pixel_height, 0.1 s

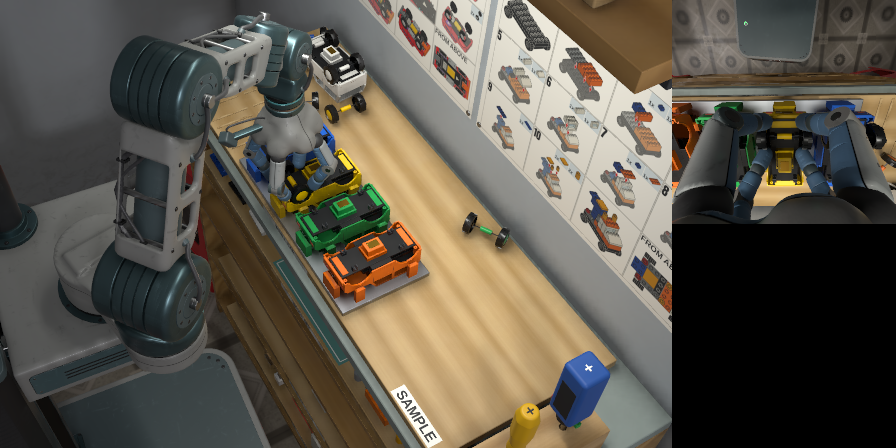R -69 1036 940, 2 100 1, 28 -1 96, 51, tips 0 -34 157, 34 0 157, 0 36 157, -36 0 158. Base. Camera 1135, 0 78 63, 100 0 0

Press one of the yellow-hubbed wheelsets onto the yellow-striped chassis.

R289167113500500500501t500499500i501500500m500501500r499500500 B500500500
